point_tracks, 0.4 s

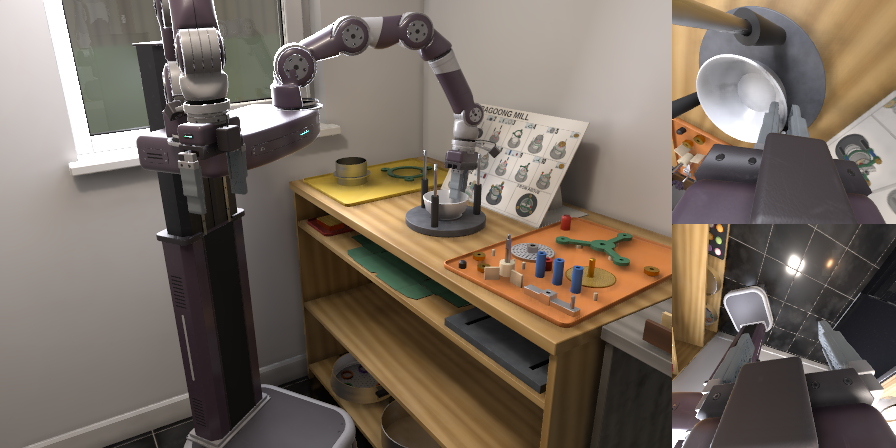R -190 -46 899, 5 93 36, -48 34 -81, 94. L 341 -83 1563, -10 97 21, 67 -10 74, 17. Base. Camera 572, -5 -93 -36
0: (208.3, 120.8, 0.855)
1: (239.7, 184.7, 0.945)
2: (193.8, 205.8, 0.853)
10: (462.2, 150.9, 1.537)
11: (459.3, 193.1, 1.577)
12: (452.6, 193.9, 1.550)
base: (0.000, 0.000, 0.000)

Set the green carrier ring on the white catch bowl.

0: (208.1, 120.8, 0.855)
1: (239.6, 184.7, 0.945)
2: (193.7, 205.8, 0.853)
10: (462.0, 144.6, 1.533)
11: (459.2, 187.1, 1.572)
12: (452.5, 187.8, 1.545)
